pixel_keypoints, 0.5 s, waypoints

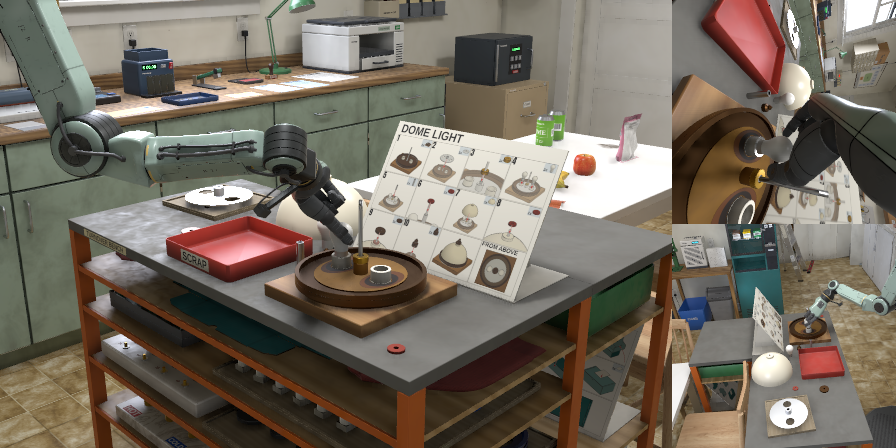R 7 12 1511, 60 69 41, -27 -30 91, 36, tips 20 19 148, 19 94 150, 8 54 83, -13 51 74. Base. Camera 606, -1 -95 -31

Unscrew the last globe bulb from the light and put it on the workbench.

R464433528498515501506500504t500499500i500501500m500499506r500498505 B500500500
